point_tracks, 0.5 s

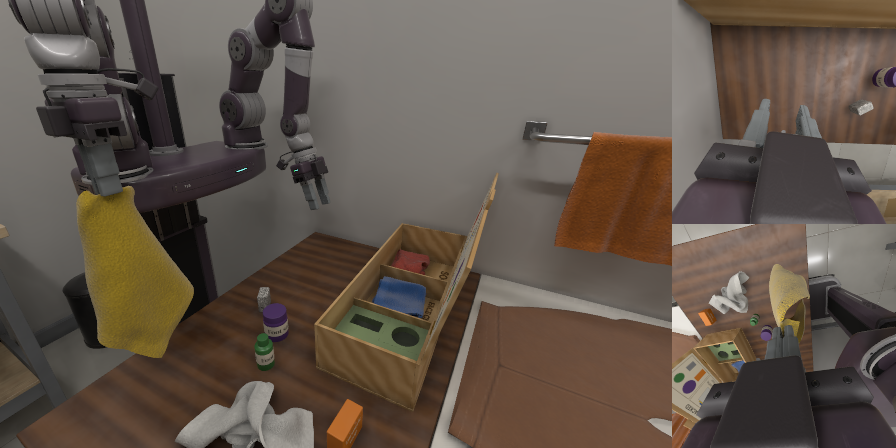R -343 -58 477, 1 91 41, -87 -20 46, 4. L -47 -61 912, 28 93 23, -61 36 -70, 40. Base. Camera 532, -1 -91 -41
0: (79.3, 98.8, 0.428)
1: (110.6, 185.8, 0.471)
2: (102.0, 183.5, 0.482)
10: (305.9, 160.8, 0.884)
11: (311.7, 205.0, 0.891)
12: (325.3, 198.4, 0.933)
base: (0.000, 0.000, 0.000)

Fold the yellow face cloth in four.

0: (128.8, 93.9, 0.475)
1: (152.1, 173.4, 0.518)
2: (144.3, 171.8, 0.528)
10: (305.9, 160.8, 0.884)
11: (311.7, 205.0, 0.891)
12: (325.2, 198.4, 0.933)
